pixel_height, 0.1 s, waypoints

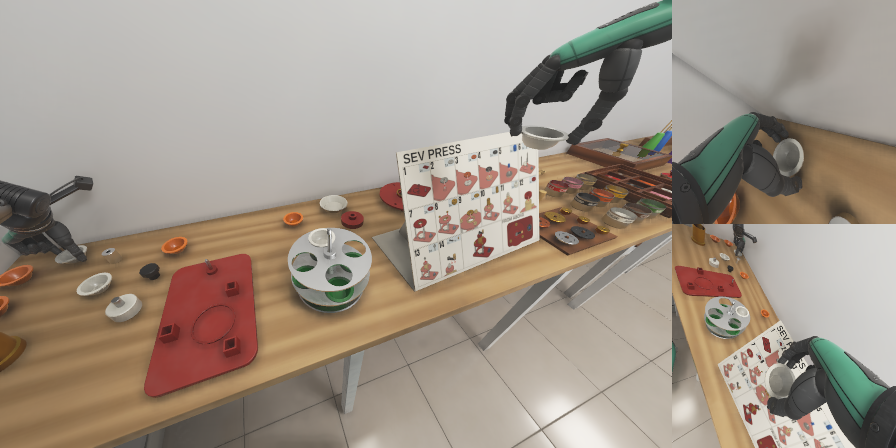R 302 102 336, 0 100 1, -82 -1 58, 53, tips 15 12 124, 24 79 126, 6 80 125, -10 40 62, -22 40 56. L -663 412 384, -1 100 1, 94 2 -35, 65, tips 15 -7 125, 24 -86 126, 6 -87 126, -10 -40 66, -22 -39 59. Base. Head 0 32. Camera 437, 0 64 77, 100 0 0

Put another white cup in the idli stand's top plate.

R544128336501499500485t500503500i500498500m500499499r500500501l500500500 L069251026499500501489t500493500i500508500m500508500r500500500l500500499 B500501499 E500499
